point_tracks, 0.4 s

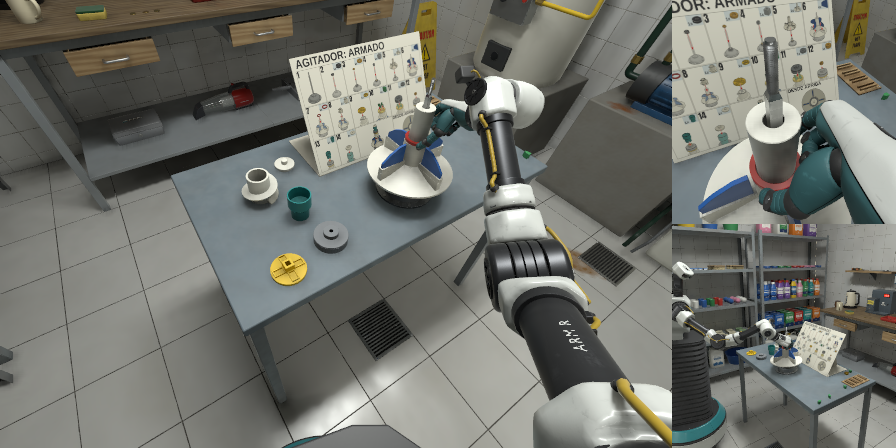R 200 -208 760, -60 46 65, 13 -75 64, 36, tips 16 11 124, 15 80 125, 6 45 65, -10 41 57, -22 41 52. Base. Head -18 42. Camera 607, 4 -65 -76
0: (464.0, 98.9, 0.681)
1: (420.5, 141.9, 0.742)
2: (419.5, 128.2, 0.778)
3: (0.016, 0.011, 0.124)
4: (0.015, 0.080, 0.125)
5: (0.006, 0.045, 0.065)
6: (-0.010, 0.041, 0.057)
7: (-0.022, 0.041, 0.052)
base: (0.000, 0.000, 0.000)
head: (-0.313, 0.734)

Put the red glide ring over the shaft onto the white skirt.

0: (464.0, 98.9, 0.681)
1: (420.6, 143.3, 0.738)
2: (419.4, 127.0, 0.781)
3: (0.016, 0.002, 0.124)
4: (0.015, 0.089, 0.126)
5: (0.006, 0.044, 0.067)
6: (-0.010, 0.041, 0.059)
7: (-0.022, 0.041, 0.054)
